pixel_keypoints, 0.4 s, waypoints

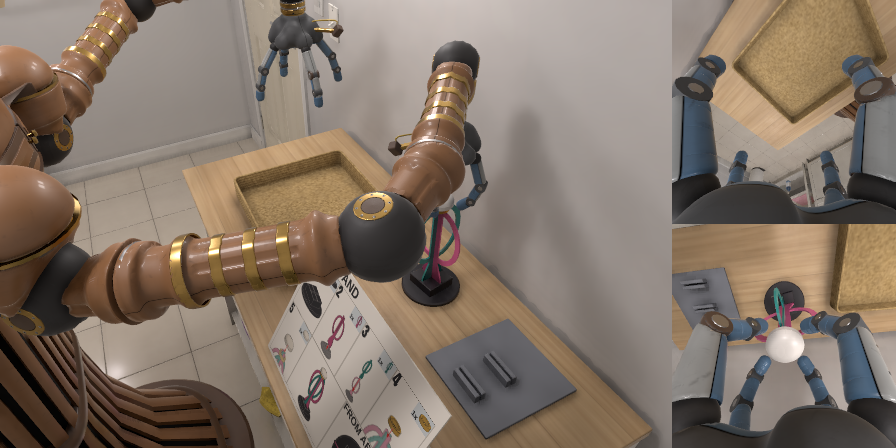R 218 -55 1019, 4 77 63, 44 -59 68, 70, tips 0 -44 179, 44 0 179, 0 46 179, -44 1 178. L -93 -362 1266, 4 77 63, 46 55 -70, 195, tips 0 110 179, 110 0 179, 0 -110 179, -110 0 179. Base. Camera 1672, -4 -77 -63

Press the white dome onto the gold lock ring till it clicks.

R609368483596464480610425488t500495500i505500500m500504500r495499500 L459222500 B500500500
